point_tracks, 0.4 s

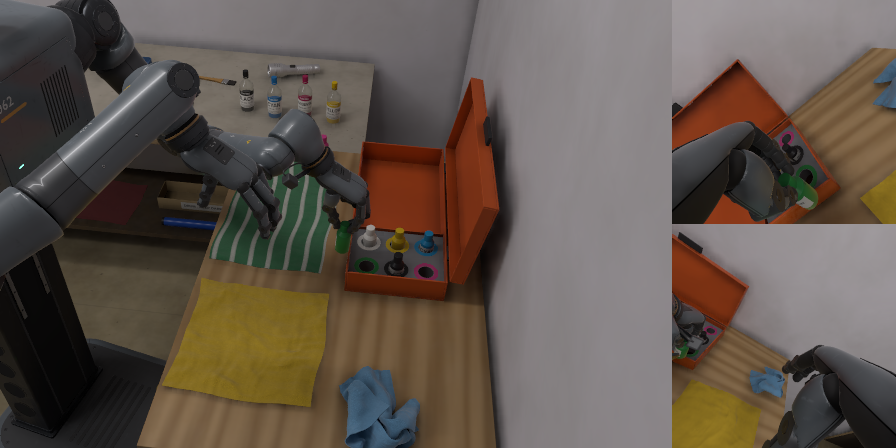R -152 -23 1009, -4 74 67, 95 24 -21, 96, tips 17 -13 122, 29 106 124, 6 107 125, -18 107 121. L 18 0 1295, -5 73 68, -99 -12 5, 10, tips 16 -33 123, 25 -60 125, 6 -58 125, -14 -43 56. Base. Camera 1027, 4 -74 -67
0: (232.0, 144.9, 0.929)
1: (203.3, 199.4, 1.021)
2: (271.8, 216.9, 0.998)
3: (0.017, -0.013, 0.122)
4: (0.029, 0.106, 0.124)
5: (0.006, 0.107, 0.125)
6: (-0.018, 0.107, 0.121)
10: (348.0, 176.2, 1.214)
11: (336.4, 222.2, 1.296)
12: (351.4, 224.0, 1.294)
13: (0.016, -0.033, 0.123)
14: (0.025, -0.060, 0.125)
15: (0.006, -0.058, 0.125)
16: (-0.014, -0.043, 0.056)
base: (0.000, 0.000, 0.000)

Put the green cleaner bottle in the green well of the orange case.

0: (232.0, 145.0, 0.929)
1: (203.4, 199.5, 1.022)
2: (271.8, 217.0, 0.998)
10: (373.8, 183.0, 1.226)
11: (363.7, 228.5, 1.308)
12: (373.6, 229.6, 1.307)
13: (0.017, -0.045, 0.120)
14: (0.024, -0.053, 0.123)
15: (0.006, -0.053, 0.122)
16: (-0.013, -0.043, 0.056)
